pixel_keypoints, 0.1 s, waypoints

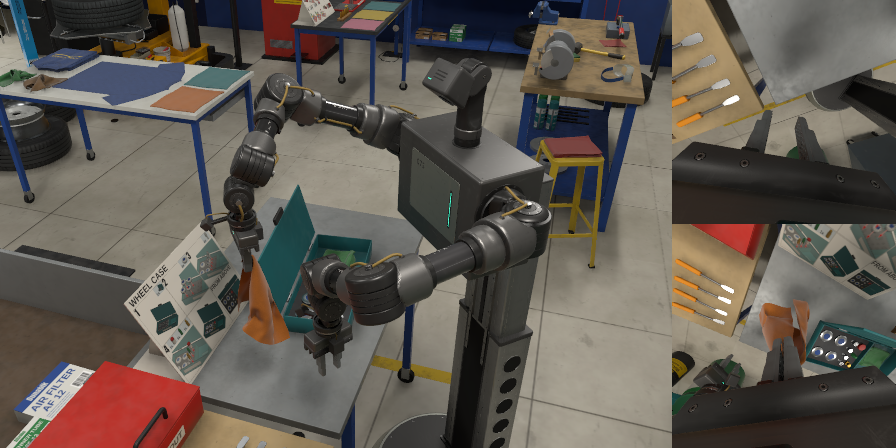R -221 104 1586, 2 84 54, -36 -50 79, 3. L -16 350 1562, 3 84 54, 81 -33 48, 33. Base. Camera 2168, -2 -84 -54

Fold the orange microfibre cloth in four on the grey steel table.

R394506498399569501399564497 L477667484489716482469726487 B500500500
